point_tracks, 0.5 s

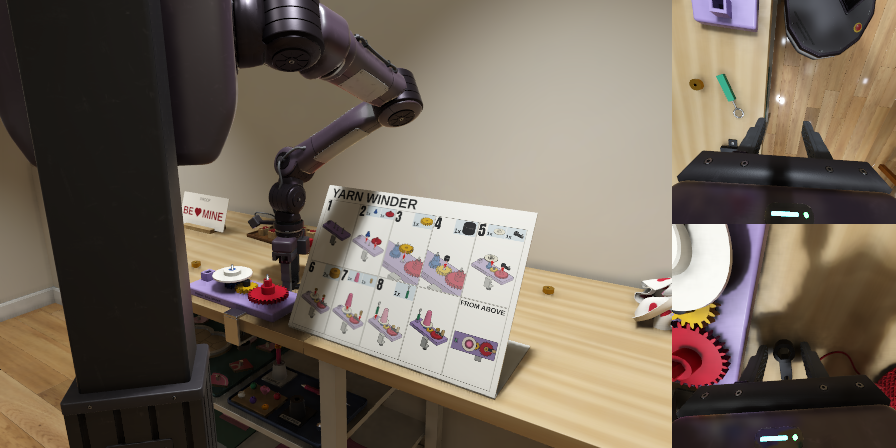R -107 139 1193, 1 96 29, 24 -28 93, 47. L -505 35 1159, 2 96 28, -54 24 -80, 52. Base. Camera 482, -2 -96 -28
0: (288.1, 233.2, 1.159)
1: (285.6, 286.7, 1.162)
2: (294.6, 275.8, 1.224)
10: (110.0, 187.3, 1.125)
11: (103.2, 242.3, 1.130)
12: (130.8, 234.0, 1.188)
base: (0.000, 0.000, 0.000)

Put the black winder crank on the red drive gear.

0: (288.0, 233.7, 1.159)
1: (287.4, 285.0, 1.174)
2: (292.9, 278.3, 1.212)
